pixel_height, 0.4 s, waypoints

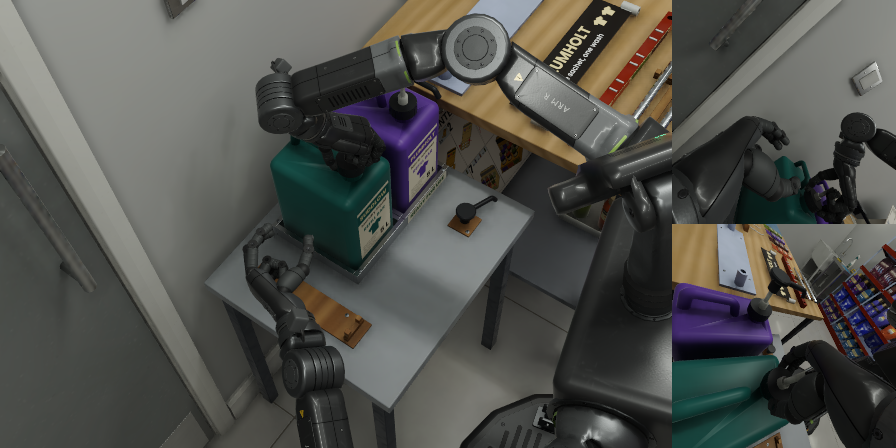R -69 1125 876, -2 100 0, 97 2 23, 43, tips 16 17 124, 24 76 125, 6 75 125, -10 43 56, -22 42 51. L -166 1066 684, 29 0 96, 96 0 -29, 50, tips 15 -14 124, 24 -79 126, 6 -80 126, -10 -40 66, -21 -39 60. Base. Camera 1397, -7 83 55, 100 8 0

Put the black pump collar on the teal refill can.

R350159269500500501487t500500500i500500500r500499500l501500500 L286237330500500500501t500500500i500500500m500500500r500500500l500500500 B500500500
